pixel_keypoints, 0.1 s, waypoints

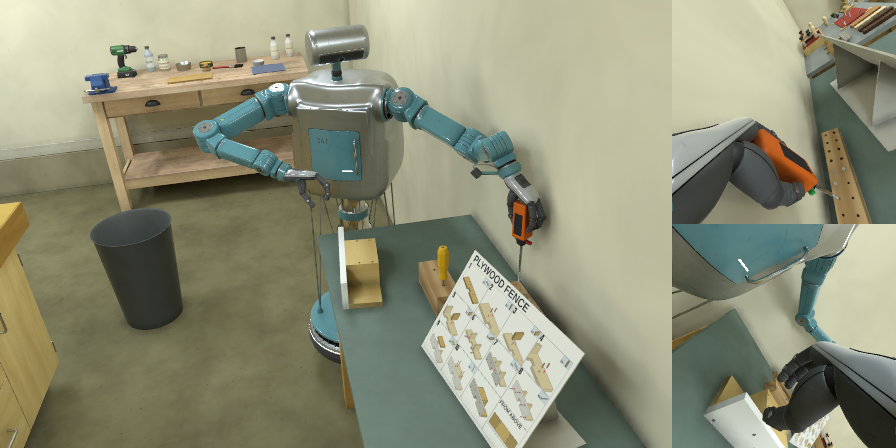R -57 -80 1998, 45 89 -1, 87 -44 -23, 40, tips 15 20 125, 21 74 125, 4 75 125. L 506 1 1605, 10 89 45, -60 -31 74, 36, tips 15 -20 124, 22 -72 125, 4 -72 125. Base. Camera 1055, -8 -88 -47

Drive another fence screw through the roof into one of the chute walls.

R466416500476468499489458501t500500500i500500500m500499500 L653420500646474503656484509t502477494i499515496m500508498 B500500500
